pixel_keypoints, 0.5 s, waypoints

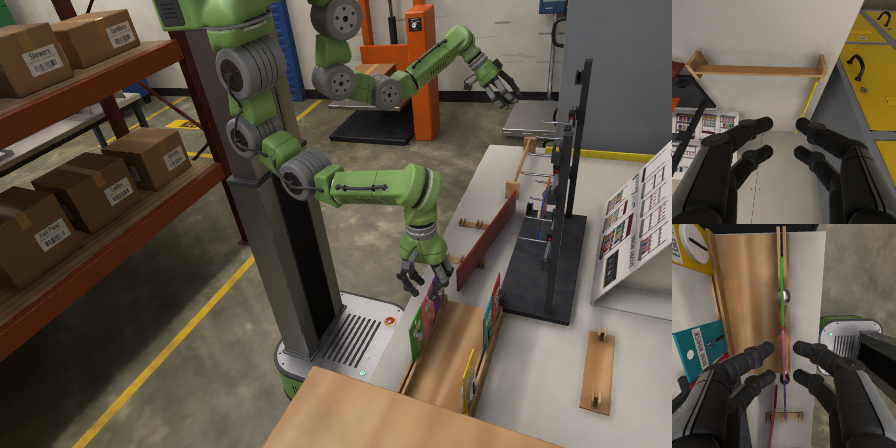R 195 136 1022, 17 81 57, -87 -14 46, 20, tips 19 -18 147, 18 18 147, -18 18 147, -18 -18 147. L 565 -400 1526, 69 71 13, 45 -57 68, 24, tips 19 20 147, 18 -20 147, -18 -20 147, -18 20 147. Base. Camera 863, -17 -81 -56

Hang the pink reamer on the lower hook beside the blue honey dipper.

R586541513599606512581601512t500500500i500500500m500499500 L649272500674309502671319498t500500500i500501500m500500500r500500500 B500500500
